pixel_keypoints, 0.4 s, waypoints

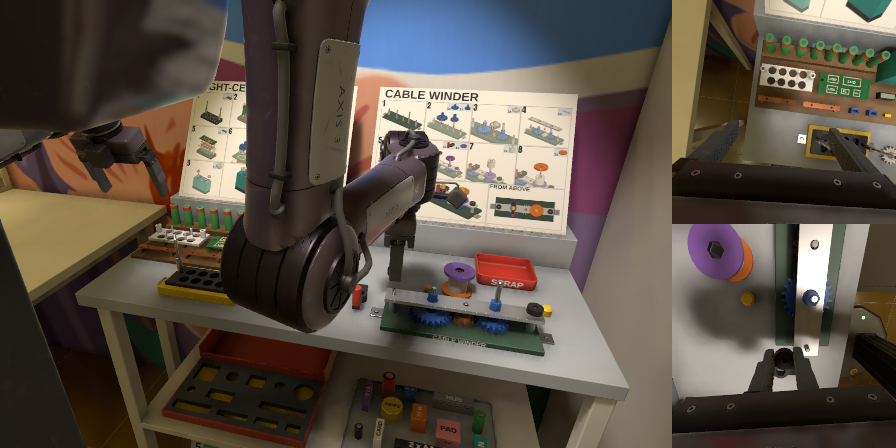R 104 79 718, -1 90 43, -13 42 -90, 22. L -383 -70 775, 6 70 71, 98 8 -17, 110. Base. Camera 457, 1 -90 -43

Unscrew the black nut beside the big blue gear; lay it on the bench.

R563467520562557501554562540 L269362500
